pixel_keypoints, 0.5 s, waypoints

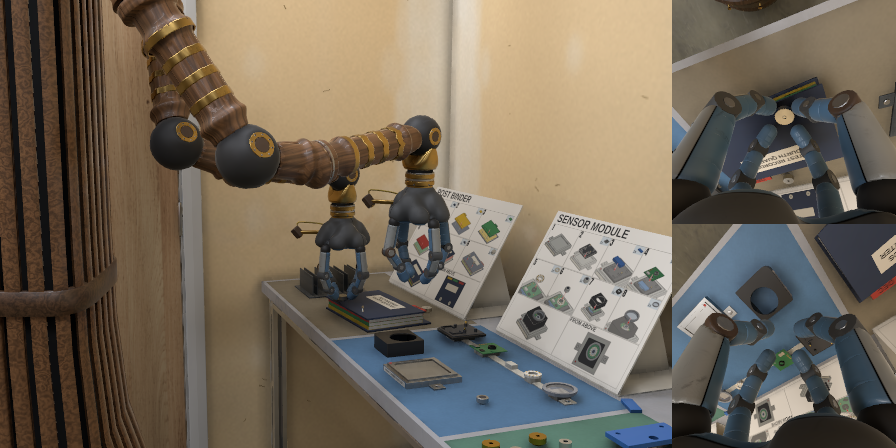R 169 100 1680, -1 99 17, 90 -7 42, 40, tips 0 -30 179, 30 0 179, 0 29 178, -30 0 179. L 17 160 1946, 1 99 16, -71 -10 69, 34, tips 0 27 178, 27 0 178, 0 -27 179, -27 0 179. Base. Camera 525, 0 -99 -16

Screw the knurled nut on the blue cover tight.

R581485500566572499593568501t500500500i500500500m500500500r500500500 L507524499496598489515597511t500500500i500500500r500500500 B500500500
